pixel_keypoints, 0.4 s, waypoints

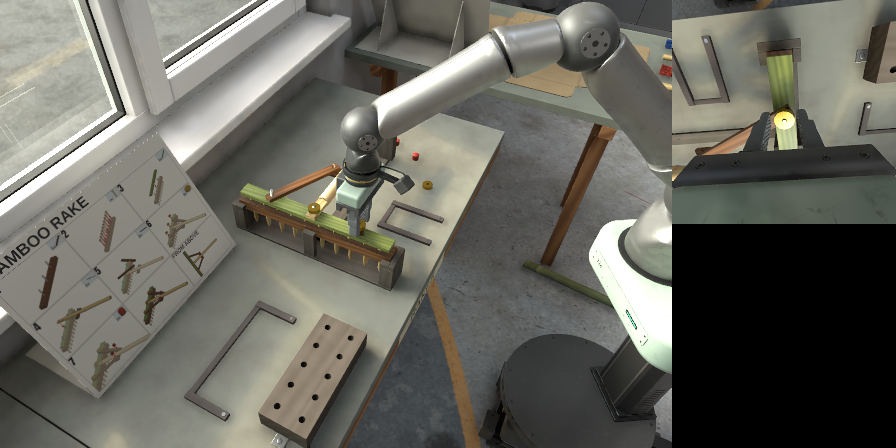R 47 -2 1037, 0 69 72, -48 63 -61, 35. Camera 878, 0 -69 -72

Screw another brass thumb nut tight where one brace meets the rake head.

R524429500524492490520502510
